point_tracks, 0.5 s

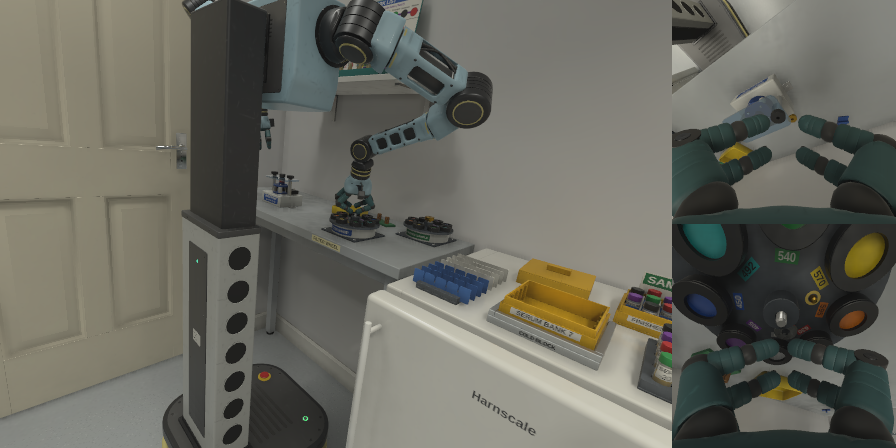R 53 -37 1074, -14 81 57, -99 -8 -12, 7, tips 18 -12 109, 19 11 109, -19 11 109, -19 -11 109. L -285 -293 1336, 6 96 28, -24 -26 94, 24, tips 19 20 109, 19 -20 109, -19 -20 109, -19 20 109. Base. Camera 1130, 11 -96 -25
0: (358.1, 178.7, 1.005)
1: (355.5, 211.9, 1.076)
2: (347.5, 211.2, 1.072)
3: (0.018, -0.012, 0.109)
4: (0.019, 0.011, 0.109)
5: (-0.019, 0.011, 0.109)
6: (-0.019, -0.011, 0.109)
10: (260.2, 118.8, 1.301)
11: (263.7, 149.8, 1.356)
12: (264.1, 150.4, 1.315)
13: (0.019, 0.020, 0.109)
14: (0.019, -0.020, 0.109)
15: (-0.019, -0.020, 0.109)
16: (-0.019, 0.020, 0.109)
base: (0.000, 0.000, 0.000)

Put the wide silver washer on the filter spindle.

0: (357.5, 182.5, 1.013)
1: (353.5, 215.6, 1.081)
2: (345.7, 215.2, 1.075)
3: (0.018, -0.011, 0.109)
4: (0.019, 0.010, 0.108)
6: (-0.019, -0.012, 0.109)
10: (260.1, 118.9, 1.301)
11: (263.7, 149.8, 1.356)
12: (264.1, 150.4, 1.315)
